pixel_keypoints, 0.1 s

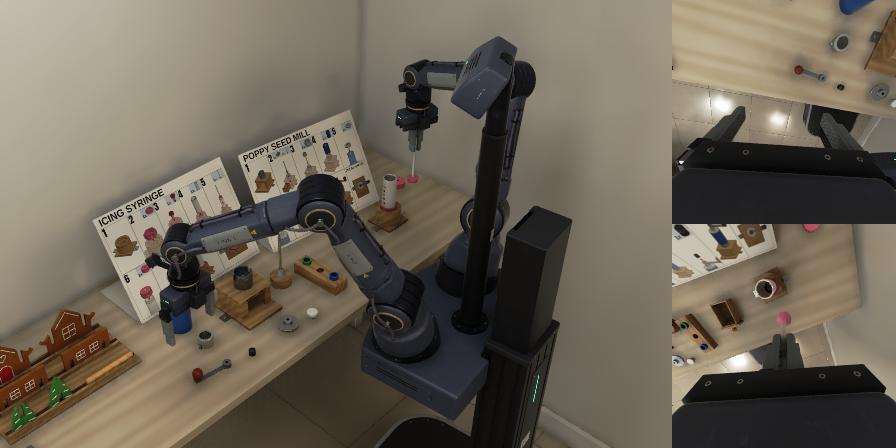R 223 -220 2382, 0 80 59, 88 -28 39, 7. L -320 222 1857, 0 81 59, 60 -47 64, 110. Base. Camera 2322, 1 -81 -59

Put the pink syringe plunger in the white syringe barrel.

R566313505561372504565368504 L349586500 B500500500
